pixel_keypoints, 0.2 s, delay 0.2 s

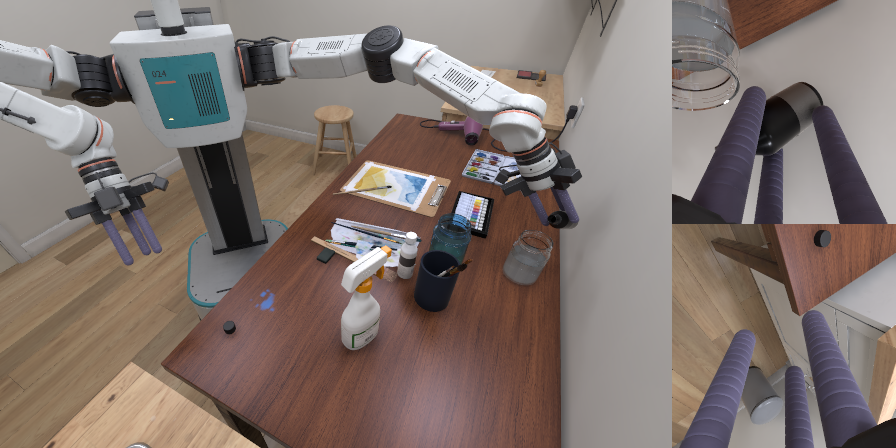R -387 57 651, 34 91 23, 94 -31 -17, 45. L 492 -19 708, 57 75 32, 56 -65 51, 45. Camera 614, -2 -76 -65

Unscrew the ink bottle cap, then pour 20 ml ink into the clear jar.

R279458500295548500322534500 L702418499724472496719496503
